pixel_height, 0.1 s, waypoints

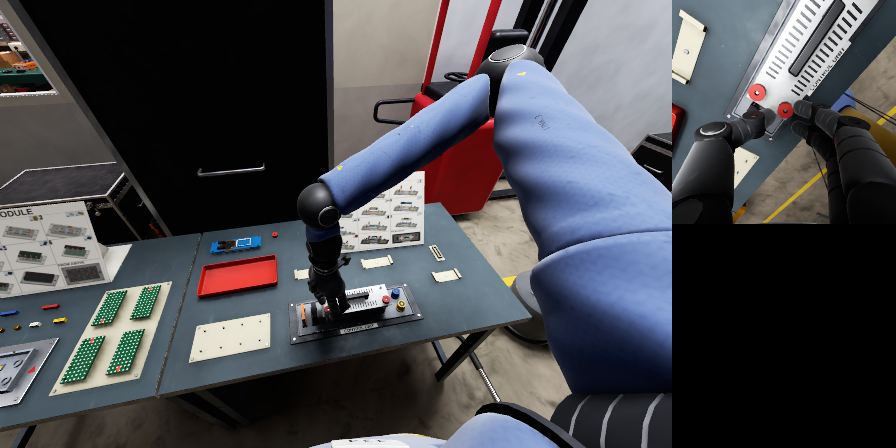R -27 660 361, 0 100 0, 67 0 -75, 22, tips 0 -23 176, 15 21 178, -15 22 178. Base. Head -12 43. Camera 778, 0 68 73, 100 0 0

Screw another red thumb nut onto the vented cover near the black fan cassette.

R326305111500502500499t500499500i500500500m500500500 E499500
